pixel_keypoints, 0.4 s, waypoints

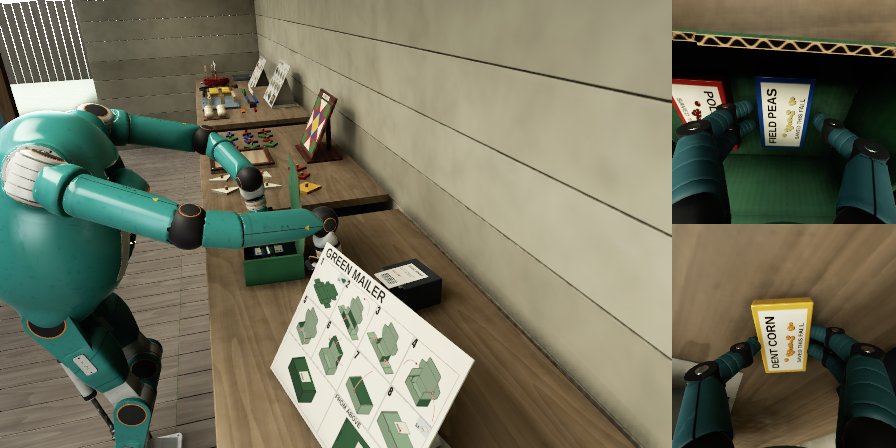R 12 212 1205, 18 92 33, 58 -38 72, 49, tips 0 -33 145, 12 33 146, -12 33 147. L -207 77 1505, 16 88 45, -20 -42 89, 64, tips 0 41 146, 12 -40 146, -12 -39 146. Base. Camera 1500, -3 -91 -42

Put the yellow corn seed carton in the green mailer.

R495554494497628498510612490t500520495i500483497m500483497 L422476494430518498432538492t500501500i500488501m500499500 B500500500
